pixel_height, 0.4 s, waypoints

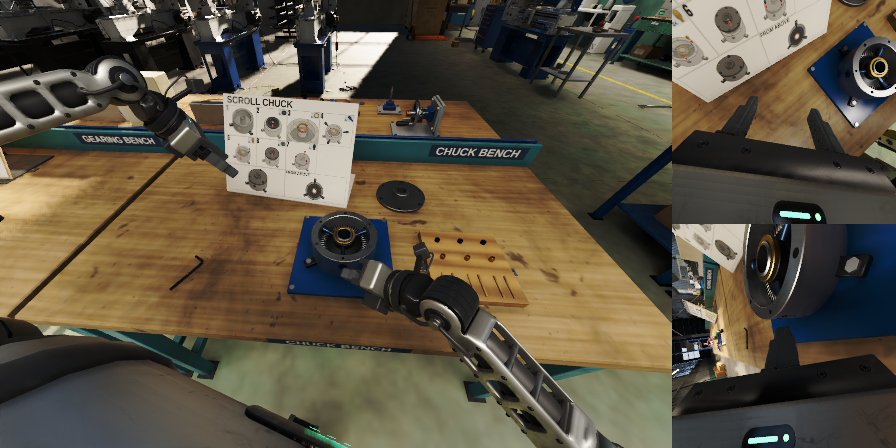R 26 417 244, -61 57 55, 67 74 -3, 0. L -255 285 459, 42 86 28, 56 0 -83, 70. Base. Head 19 47. Camera 494, 0 73 68, 100 0 0

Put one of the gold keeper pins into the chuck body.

R404257094522488454525 L225162208 B500500500 E500499
